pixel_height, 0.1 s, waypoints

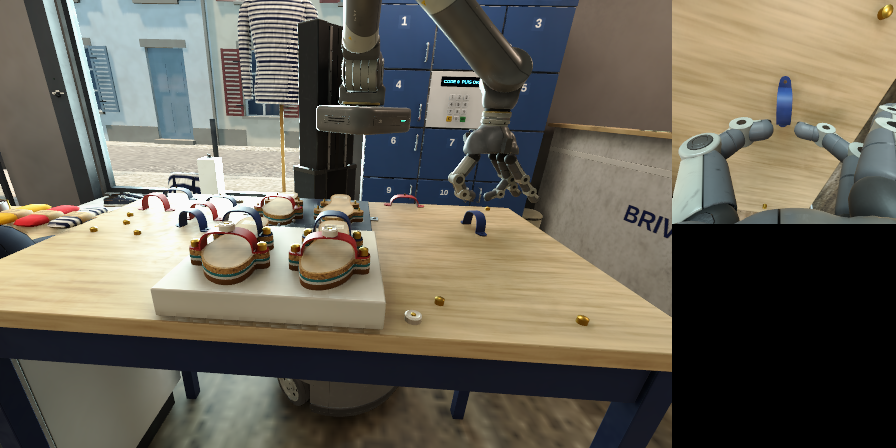R 359 205 732, 0 100 0, 99 0 14, 25, tips 0 -25 157, 30 121 160, 0 23 160, -30 124 158. Base. Camera 284, 1 36 93, 100 -3 0

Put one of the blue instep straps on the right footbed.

R476210046500500500499t500500500i500505496m500500500r500501499 B501500500
